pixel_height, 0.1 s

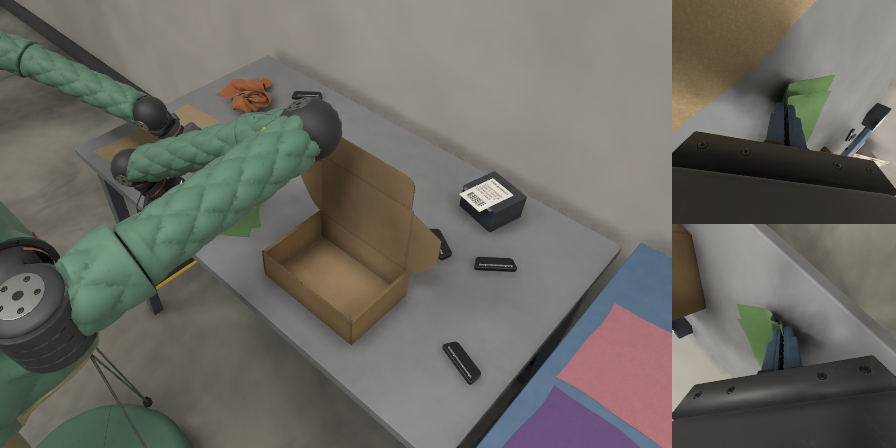R -345 1019 1012, 60 80 1, -80 60 -2, 3. L -348 1019 1225, 60 80 1, 80 -60 1, 3. Base. Camera 1052, 0 72 70, 100 -1 0

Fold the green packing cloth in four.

R192219026500501497502 L204164026500499498503 B500500500
